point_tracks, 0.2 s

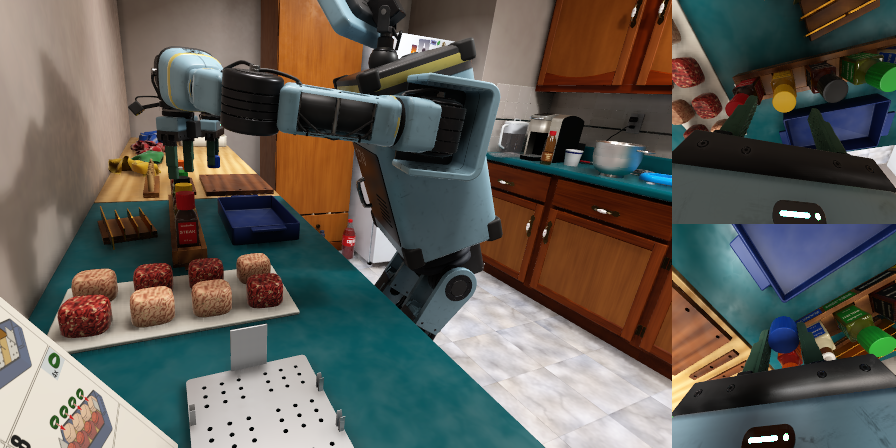R -375 -195 1138, -9 94 34, 7 34 -94, 36. L -358 -125 865, -7 94 33, 4 -33 94, 72. Base. Camera 378, 7 -94 -32
0: (211.2, 118.4, 1.098)
1: (214.3, 157.4, 1.164)
2: (210.0, 160.7, 1.112)
10: (176.9, 115.5, 0.825)
11: (188.7, 165.5, 0.908)
12: (171.7, 173.1, 0.821)
base: (0.000, 0.000, 0.000)

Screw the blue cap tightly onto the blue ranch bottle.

0: (196.8, 111.8, 1.065)
1: (197.3, 152.2, 1.127)
2: (199.5, 155.5, 1.084)
10: (176.9, 115.2, 0.825)
11: (188.7, 165.3, 0.908)
12: (171.6, 172.9, 0.821)
